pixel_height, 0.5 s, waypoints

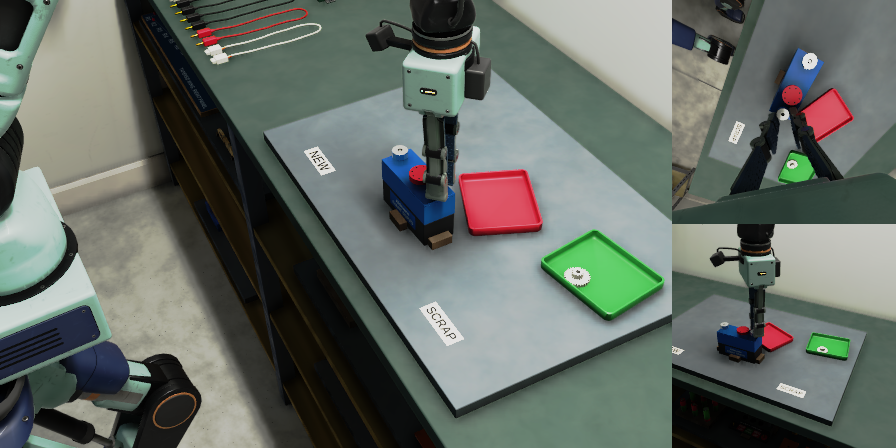R 79 645 790, 0 100 0, 38 0 92, 20. Base. Camera 761, -5 67 74, 100 7 0

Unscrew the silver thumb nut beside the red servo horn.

R441175117500487500494 B500500500
